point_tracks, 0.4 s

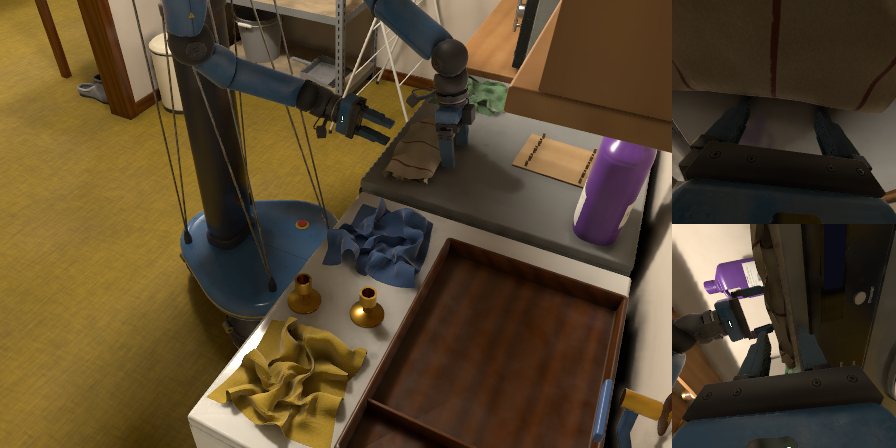R 121 -223 1354, 87 44 -22, -16 68 72, 40. L 276 -169 1295, 18 79 59, 46 -59 66, 90. Base. Camera 1610, 0 -74 -67
0: (341.7, 111.0, 1.380)
1: (387.9, 120.7, 1.332)
2: (382.3, 140.3, 1.375)
10: (451.4, 102.4, 1.224)
11: (461.7, 138.3, 1.331)
12: (446.4, 162.3, 1.258)
base: (0.000, 0.000, 0.000)

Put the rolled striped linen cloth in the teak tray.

0: (342.5, 111.0, 1.377)
1: (389.1, 119.3, 1.327)
2: (383.0, 141.0, 1.374)
10: (449.4, 101.7, 1.226)
11: (459.9, 137.6, 1.332)
12: (444.5, 161.6, 1.260)
